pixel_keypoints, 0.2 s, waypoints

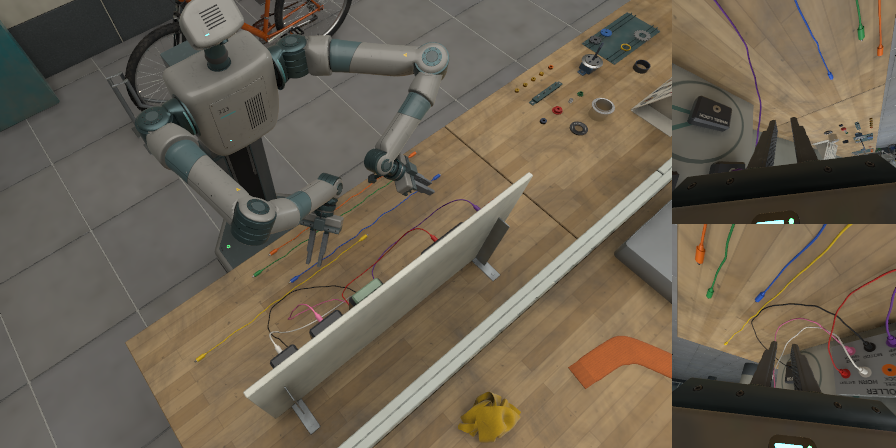R -72 123 1493, -19 94 30, 96 25 -15, 26. L 315 -124 1547, 72 25 65, -14 -86 48, 26. Base. Camera 2341, -3 -48 -88

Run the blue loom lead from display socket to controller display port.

R487504522467543528478554524 L573421563586420567593433570 B500500500
